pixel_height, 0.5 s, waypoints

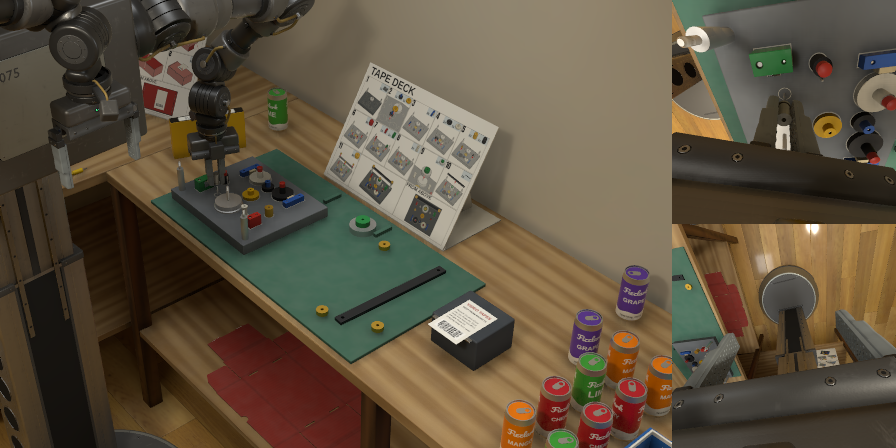R -361 801 1312, 0 100 0, -72 0 -70, 110. L -283 1252 1987, 0 100 0, 94 0 33, 14. Base. Camera 1335, 0 57 82, 100 0 0

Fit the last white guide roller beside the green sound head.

R100164534 L215179081501500500486 B500500500
